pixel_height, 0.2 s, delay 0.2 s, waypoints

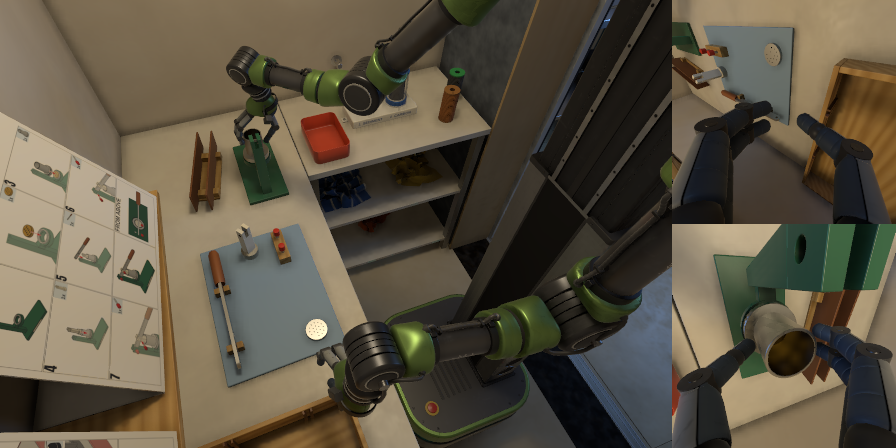R -266 822 954, -35 92 -16, -84 -38 -39, 63, tips 0 -41 145, 12 39 147, -12 39 147. L -29 795 247, -38 80 46, 22 56 -80, 28, tips 0 23 145, 12 -22 147, -12 -22 147. Base. Camera 993, -2 80 60, 100 2 0

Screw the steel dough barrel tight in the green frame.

R253137171500428500502t500500500i500502499m500502499 L329371198500499500501t500500500i500500500m500500500 B500500500
